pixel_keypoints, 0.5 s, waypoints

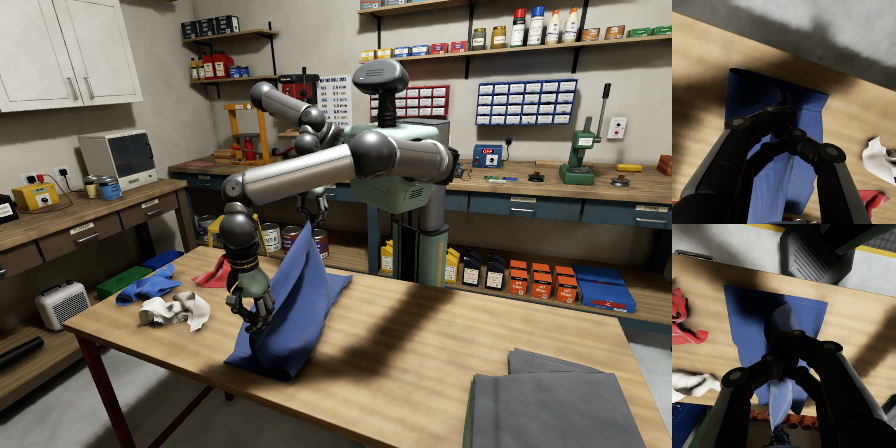R -73 -14 1120, 6 93 37, 98 1 -18, 0, tips 0 1 140, 23 -5 141, 0 17 148, -23 0 143. L -188 226 806, 5 92 39, -98 -3 19, 0, tips 0 -1 140, 23 5 140, 0 -16 148, -23 2 143. Base. Camera 1463, -5 -93 -37

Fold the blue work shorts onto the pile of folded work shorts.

R472438500472492501478492501t500514491i500500500m500479491r500494497 L410578502414644501422645501t500485490i500500500m500520492r500505497
